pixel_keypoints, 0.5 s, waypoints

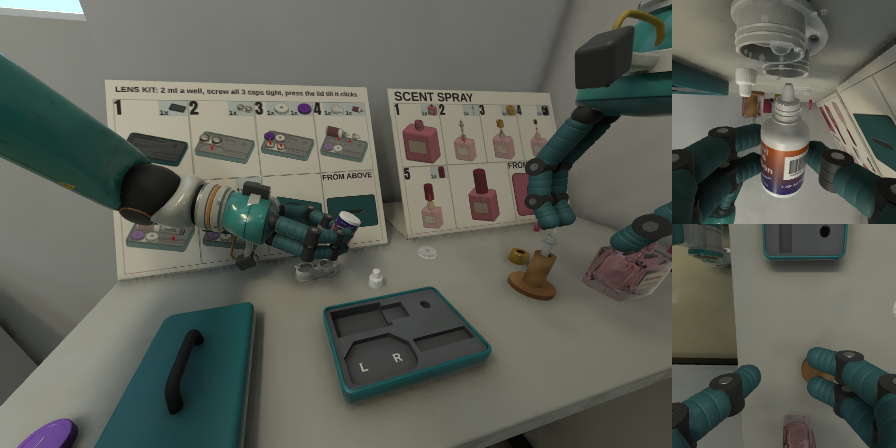R 228 -2 200, 0 90 43, -30 -41 86, 32, tips 0 -25 145, 12 24 147, -12 24 147. L 3 12 320, 96 20 22, -11 -43 89, 26, tips 0 22 145, 12 -21 146, -12 -21 146. Base. Head -14 26. Camera 216, 0 -90 -44

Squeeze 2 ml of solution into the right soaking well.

R840252500798518489716479509t500499500i500500500m500500500 L415485500500504481502519521t500488496i500511496m500509497 E500499
